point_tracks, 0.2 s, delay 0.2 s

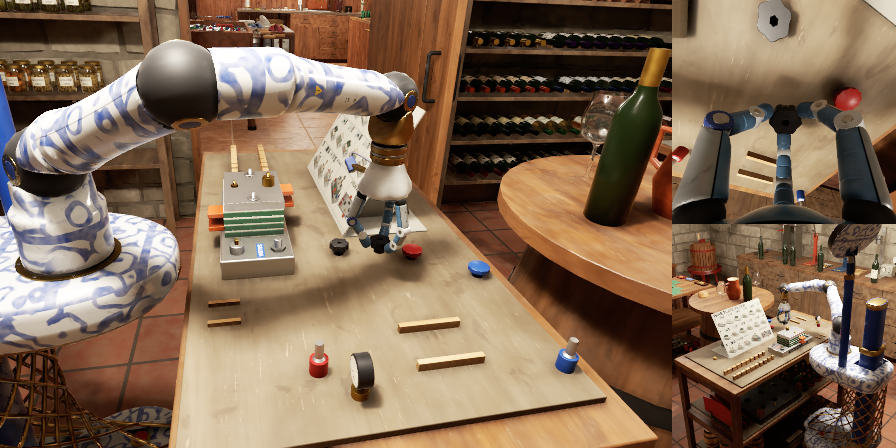R 77 28 830, -5 89 45, 99 -3 16, 32, tips 0 -23 146, 22 13 146, -21 12 146. Base. Camera 479, 4 -89 -45
0: (384.9, 175.8, 0.776)
1: (364.2, 239.4, 0.825)
2: (392.6, 238.5, 0.834)
3: (0.000, -0.023, 0.146)
4: (0.022, 0.013, 0.146)
5: (-0.021, 0.012, 0.146)
base: (0.000, 0.000, 0.000)

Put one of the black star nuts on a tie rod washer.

0: (371.6, 150.2, 0.698)
1: (353.7, 221.7, 0.750)
2: (376.2, 221.2, 0.756)
3: (0.000, -0.012, 0.141)
4: (0.007, 0.004, 0.138)
5: (-0.006, 0.004, 0.139)
